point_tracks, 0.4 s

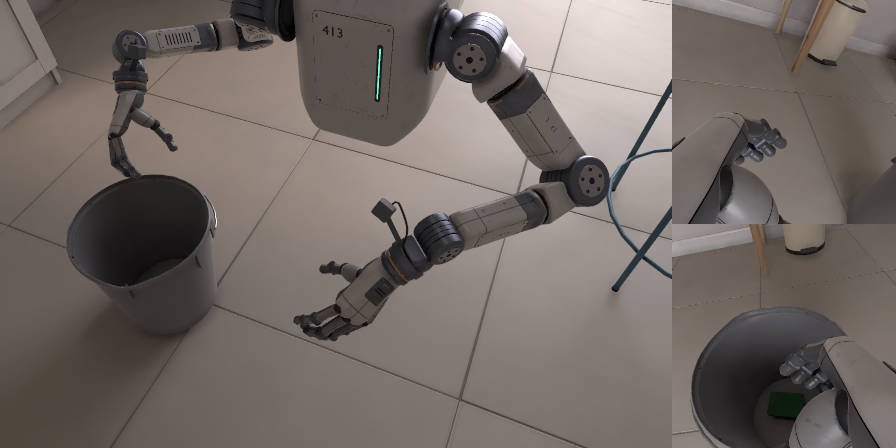R -364 -129 1065, 56 77 32, -69 64 -34, 74, tips 15 2 124, 21 92 125, 4 92 125, -13 93 121, -27 92 108. L -34 115 866, -72 9 69, 35 -80 48, 83, tips 15 3 124, 21 -96 125, 4 -96 125, -12 -97 122, -28 -97 106. Camera 1079, -1 -63 -78
0: (110.7, 107.7, 1.027)
1: (171.0, 144.2, 1.081)
2: (132.7, 172.5, 1.049)
3: (0.015, 0.002, 0.124)
4: (0.021, 0.092, 0.125)
5: (0.004, 0.092, 0.125)
6: (-0.013, 0.093, 0.121)
7: (-0.027, 0.092, 0.108)
10: (370.7, 293.9, 0.783)
11: (325.5, 267.1, 0.891)
12: (301.7, 322.5, 0.841)
13: (0.015, 0.003, 0.124)
14: (0.021, -0.096, 0.125)
15: (0.004, -0.096, 0.125)
16: (-0.012, -0.097, 0.122)
17: (-0.028, -0.097, 0.106)

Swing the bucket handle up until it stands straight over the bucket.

0: (141.3, 93.5, 1.151)
1: (192.7, 126.1, 1.157)
2: (154.9, 149.5, 1.133)
5: (0.004, 0.091, 0.125)
6: (-0.012, 0.094, 0.121)
7: (-0.028, 0.094, 0.108)
10: (370.6, 293.8, 0.783)
11: (325.5, 267.2, 0.891)
12: (301.7, 322.5, 0.841)
13: (0.015, 0.002, 0.124)
